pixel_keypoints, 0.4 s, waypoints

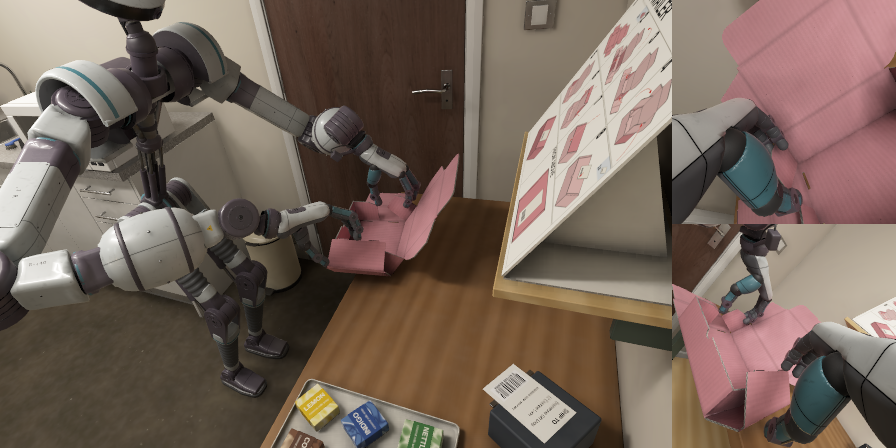R 5 52 995, 60 66 45, 73 -68 2, 76, tips 21 10 153, 30 106 154, 5 106 154. L 162 -68 1198, 17 80 57, -94 -3 33, 61, tips 22 -17 153, 30 -99 154, 6 -100 154. Base. Camera 1576, -16 -80 -58

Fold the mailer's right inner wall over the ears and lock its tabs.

R459484515481552514512510488t500500500i500500500m500500500 L551408500540463502570464499t500500500i500500500m500500500 B500500500
